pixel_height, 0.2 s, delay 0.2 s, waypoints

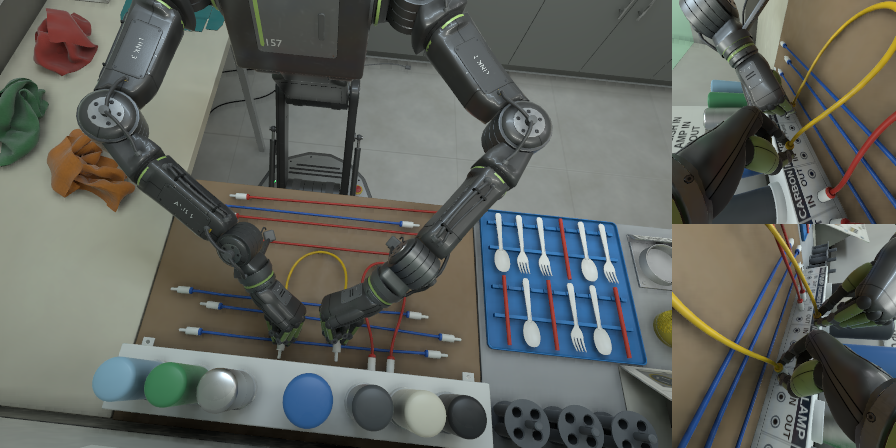R -88 771 83, -21 76 -62, 95 1 -32, 0, tips 10 42 122, 19 63 127, 7 44 67, -10 40 59, -20 38 54. L 27 720 79, -6 79 -61, 100 0 -10, 0, tips 15 -37 124, 15 -60 126, 7 -45 63, -10 -42 56, -20 -38 54. Base. Camera 810, 3 92 40, 100 -3 0

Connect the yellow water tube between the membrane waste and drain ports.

R278342039500500500501t508525488i501475490m500500500r500500499l501500501 L337337091500500500499t504472486i505528488m500500500r499500500l501500500 B500500500
